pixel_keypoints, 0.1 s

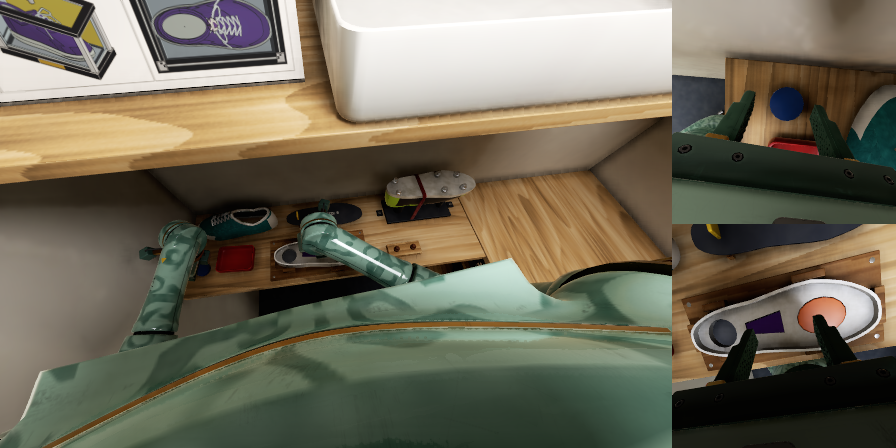R -44 59 667, -5 18 98, 99 -12 7, 64. L -428 129 681, -38 45 81, -1 -87 49, 64. Base. Camera 716, 0 -47 -88

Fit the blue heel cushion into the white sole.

R504518483487529486515524486 L358540529365542523359581524
